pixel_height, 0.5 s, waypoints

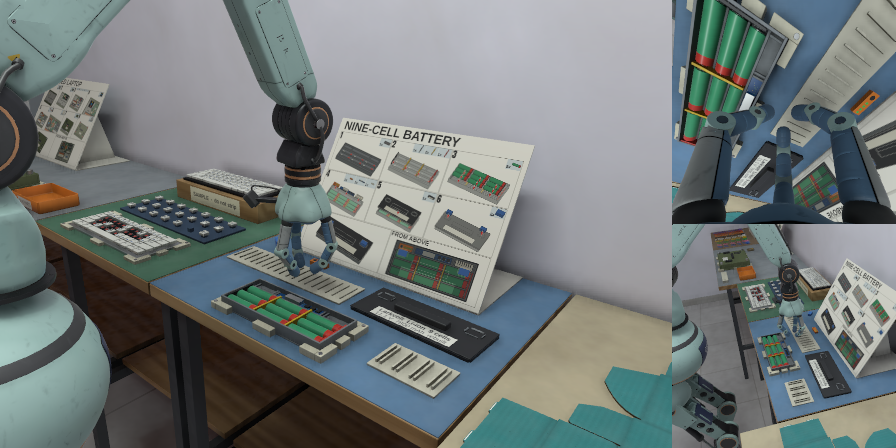R -49 384 844, 0 100 1, 64 -1 77, 23, tips 0 -21 146, 17 9 146, -16 9 145. Base. Camera 442, 1 34 94, 100 -2 0

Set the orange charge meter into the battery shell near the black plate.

R320244046499499500510t500497500i505503501m495503501 B500500500
